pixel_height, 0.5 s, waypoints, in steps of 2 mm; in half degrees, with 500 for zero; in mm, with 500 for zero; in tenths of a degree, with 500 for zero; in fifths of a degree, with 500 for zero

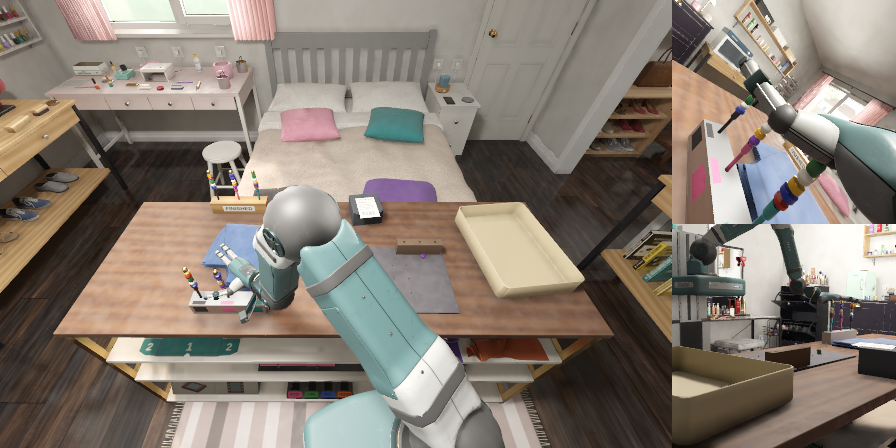R -284 730 493, -33 88 34, -62 -47 63, 90, tips 117 43 38, 27 142 98, 4 153 102. Base. Head -8 47. Camera 1680, 0 71 70, 100 0 0

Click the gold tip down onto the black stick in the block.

R239276473500500500499t500500500m500500500 B500500500
